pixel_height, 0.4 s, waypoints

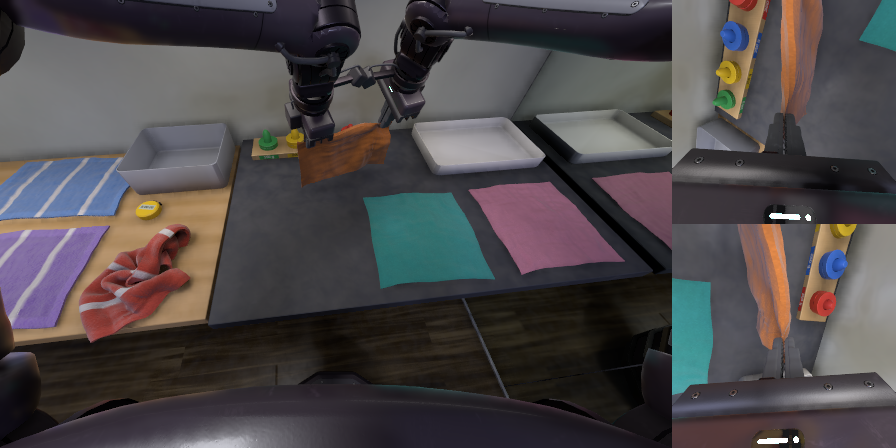R 116 315 554, -13 90 41, -37 -43 83, 2. L -58 314 474, -13 91 40, 37 42 -83, 2. Base. Head 0 52. Camera 493, 0 79 61, 100 0 0

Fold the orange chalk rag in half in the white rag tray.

R389111180509495501498 L319132181509495502498 B500500500 E499500
